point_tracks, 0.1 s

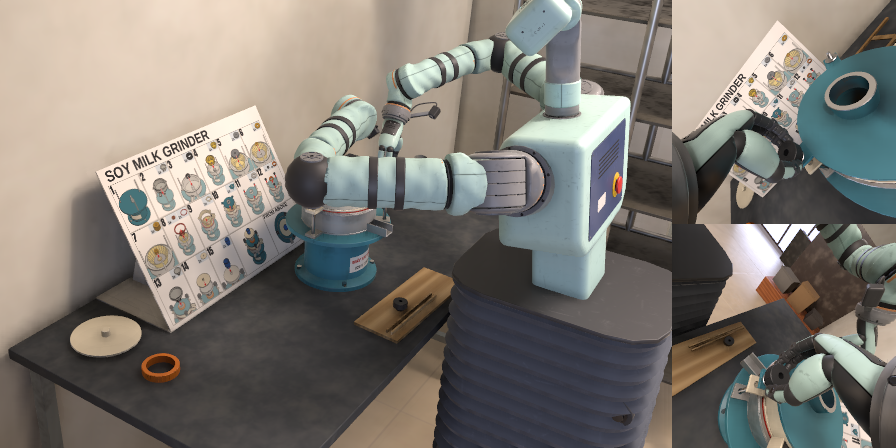R 117 -117 1784, -4 88 47, -44 41 -80, 24, tips 13 21 105, 20 58 105, 6 58 105. L -43 -85 1705, -4 89 45, 82 28 -50, 24, tips 13 -21 104, 20 -58 105, 5 -59 105. Base. Camera 978, 5 -89 -46
0: (391.3, 120.6, 1.727)
1: (390.9, 167.4, 1.802)
2: (383.4, 174.4, 1.766)
3: (0.013, 0.021, 0.105)
4: (0.020, 0.058, 0.105)
5: (0.006, 0.058, 0.105)
10: (316.1, 130.5, 1.650)
11: (323.1, 185.9, 1.694)
12: (306.5, 180.6, 1.716)
13: (0.013, -0.021, 0.104)
14: (0.020, -0.058, 0.105)
15: (0.005, -0.059, 0.105)
base: (0.000, 0.000, 0.000)

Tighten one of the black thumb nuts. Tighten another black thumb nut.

0: (390.7, 120.0, 1.727)
1: (391.5, 169.0, 1.791)
2: (381.8, 171.9, 1.775)
3: (0.014, 0.037, 0.100)
4: (0.019, 0.049, 0.103)
5: (0.005, 0.051, 0.102)
10: (316.5, 130.2, 1.650)
11: (317.8, 185.4, 1.694)
12: (311.8, 180.4, 1.715)
13: (0.014, -0.035, 0.101)
14: (0.019, -0.050, 0.104)
15: (0.005, -0.049, 0.103)
